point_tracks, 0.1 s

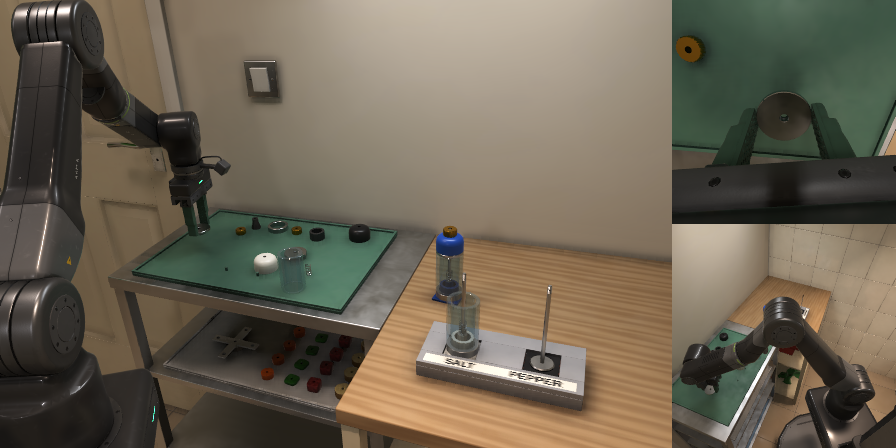R -313 3 1294, 7 90 43, -21 43 -88, 49. Base. Camera 603, -7 -90 -43
0: (188.4, 174.8, 1.243)
1: (204.1, 217.8, 1.324)
2: (191.3, 230.8, 1.264)
base: (0.000, 0.000, 0.000)

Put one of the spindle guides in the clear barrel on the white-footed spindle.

0: (200.0, 168.8, 1.204)
1: (214.3, 214.4, 1.281)
2: (204.1, 225.8, 1.229)
